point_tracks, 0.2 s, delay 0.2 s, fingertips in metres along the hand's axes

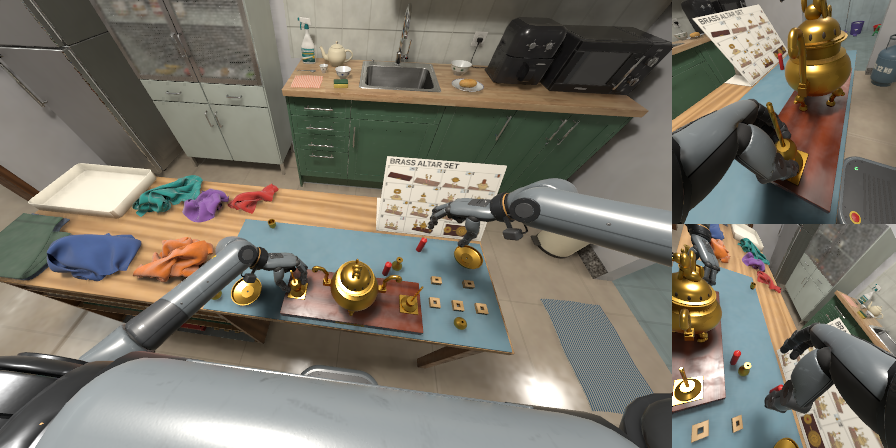R 307 25 612, -6 65 76, -67 -59 46, 70, tips 17 6 123, 28 92 125, 6 93 125, -13 40 66. L -128 188 706, 23 83 51, -81 45 -37, 34, tips 17 -20 124, 26 -70 125, 6 -71 125, -14 -43 56. Base. Camera 771, 0 -60 -80
0: (470.1, 200.1, 0.521)
1: (462.8, 242.5, 0.591)
2: (433.3, 222.4, 0.632)
3 thumb: (0.017, 0.006, 0.123)
4 index: (0.028, 0.092, 0.125)
5 middle: (0.006, 0.093, 0.125)
6 ring: (-0.013, 0.040, 0.066)
10: (280.8, 253.6, 0.645)
11: (286.7, 287.4, 0.695)
12: (301.8, 277.9, 0.716)
13 thumb: (0.017, -0.020, 0.124)
14 index: (0.026, -0.070, 0.125)
15 middle: (0.006, -0.071, 0.125)
16 ring: (-0.014, -0.043, 0.056)
base: (0.000, 0.000, 0.000)

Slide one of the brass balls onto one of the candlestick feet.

0: (480.3, 236.0, 0.556)
1: (467.8, 272.5, 0.623)
2: (443.9, 256.5, 0.653)
3 thumb: (0.017, 0.017, 0.123)
4 index: (0.027, 0.085, 0.125)
5 middle: (0.006, 0.086, 0.124)
10: (274.1, 243.3, 0.621)
11: (278.5, 280.3, 0.671)
12: (299.1, 266.6, 0.700)
13 thumb: (0.017, -0.012, 0.124)
14 index: (0.027, -0.081, 0.125)
15 middle: (0.006, -0.082, 0.125)
16 ring: (-0.014, -0.040, 0.063)
